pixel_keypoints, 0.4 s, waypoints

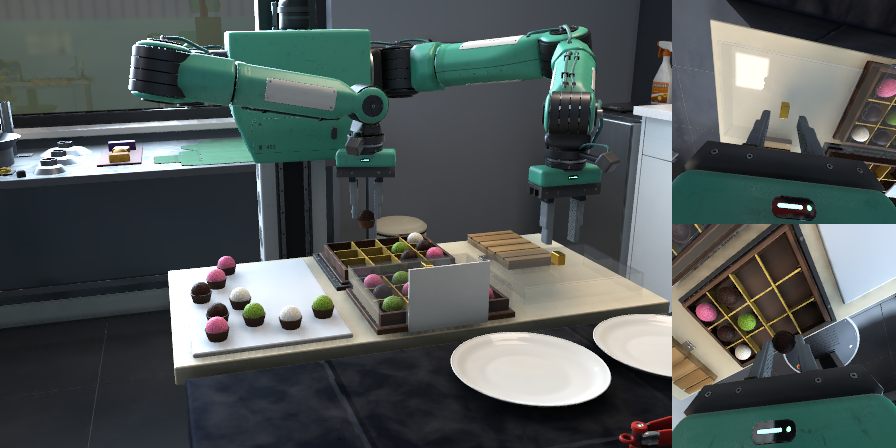R 59 -24 1332, 2 96 27, -99 -1 10, 33. L 385 20 1175, 2 96 27, -97 8 -24, 40. Base. Camera 1205, -2 -96 -28

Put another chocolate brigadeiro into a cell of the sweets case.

R550403513562492513538491512 L726413499705518500736512500 B499500500
